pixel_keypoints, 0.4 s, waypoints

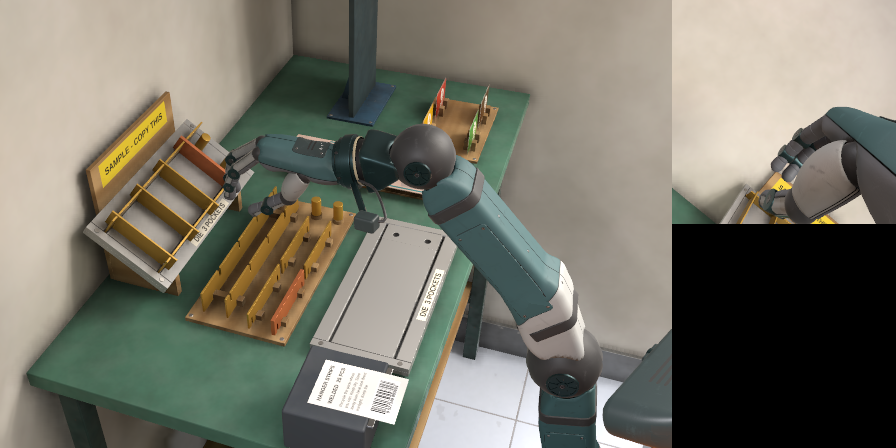R -114 -32 1071, -61 52 60, -75 -63 -22, 20, tips 15 29 124, 21 65 125, 4 64 125. Camera 926, 0 -78 -63

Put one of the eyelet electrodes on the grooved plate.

R453349621425434622408409630i500500500m500500500
